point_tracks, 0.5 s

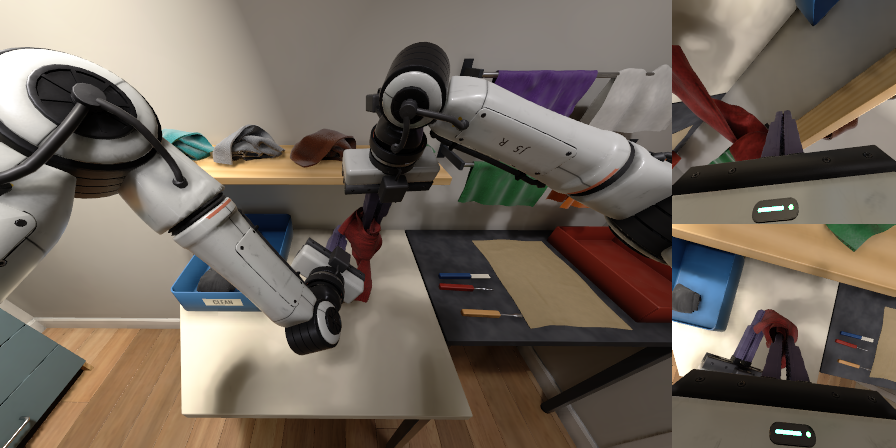R 71 -6 450, -3 51 86, 100 -6 7, 8. L 9 20 533, 15 -47 87, -81 -56 -16, 3. Base. Head 0 38. Camera 576, 0 -79 -61
0: (383.5, 179.4, 0.346)
1: (363.5, 220.2, 0.449)
2: (377.1, 219.4, 0.451)
10: (330.1, 262.9, 0.428)
11: (335.0, 228.9, 0.531)
12: (342.8, 234.2, 0.535)
base: (0.000, 0.000, 0.000)
head: (-0.002, 0.659)

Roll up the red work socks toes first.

0: (383.6, 179.2, 0.346)
1: (363.8, 220.1, 0.448)
2: (377.1, 219.3, 0.450)
10: (330.1, 262.9, 0.428)
11: (335.5, 229.2, 0.531)
12: (342.3, 233.9, 0.534)
